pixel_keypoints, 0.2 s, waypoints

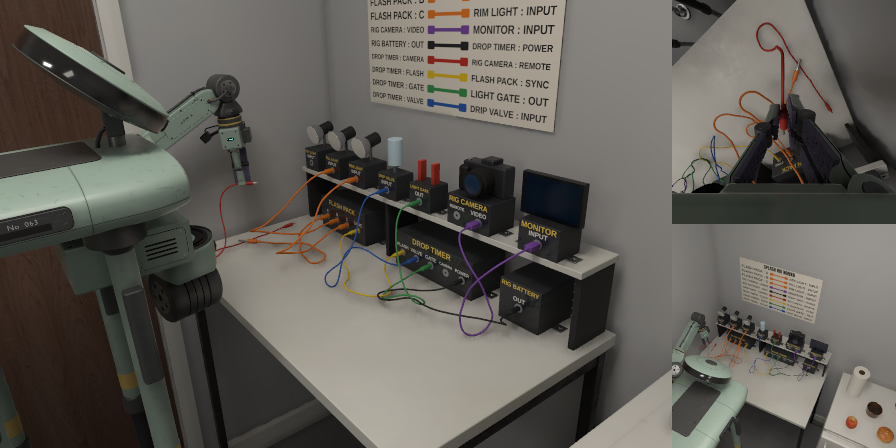R -257 -124 1472, 13 91 38, -2 -38 92, 9. Base. Camera 630, -6 -93 -37

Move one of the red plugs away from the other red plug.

R398371470406439472408436467 B500500500
